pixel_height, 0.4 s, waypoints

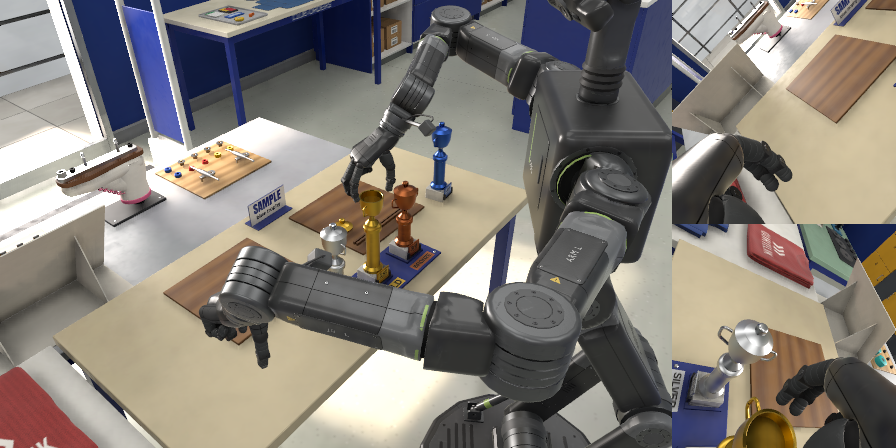R 41 666 1069, 1 100 1, -94 1 -35, 65, tips 15 7 124, 24 87 126, 6 86 125, -10 41 61, -22 40 56. L -167 629 594, 0 100 -1, 58 0 -82, 65, tips 15 -7 124, 24 -87 126, 6 -87 125, -10 -40 66, -21 -39 60. Base. Camera 926, -3 58 82, 100 6 0

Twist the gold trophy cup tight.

R370189260499426501501t500499500i500499500m500500500r500499505l500500502 L247343297500500500501t500500500i500499500m500500500r500500499l500500498 B500500500
